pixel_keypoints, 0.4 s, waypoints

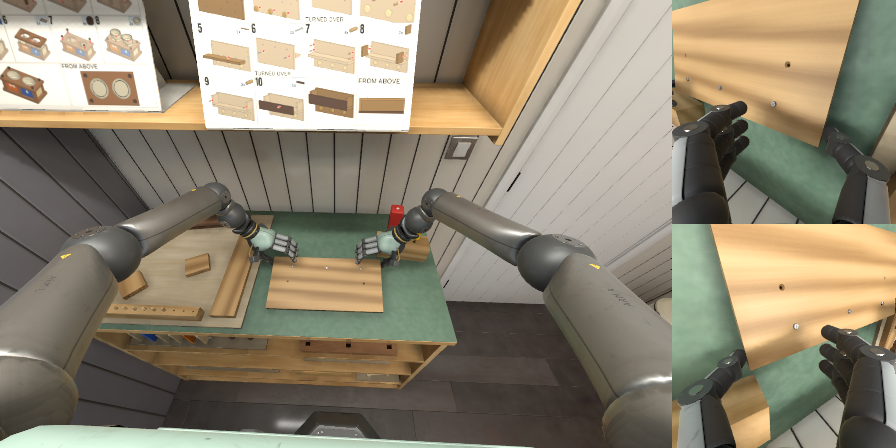R 122 125 849, -50 58 64, -87 -36 -35, 85, tips 0 -53 145, 23 50 147, 0 49 147, -23 50 147. L -187 116 854, 50 61 62, -87 31 39, 86, tips 0 54 145, 23 -50 147, 0 -50 147, -23 -49 147. Base. Head 2 47. Camera 1642, 0 -68 -73

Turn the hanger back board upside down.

R549524500538558498516545502t500503501i500500500m500500500r500500500 L429519499443554497463543501t500496500i500499500m500500500r500499500 B500500500 E499500
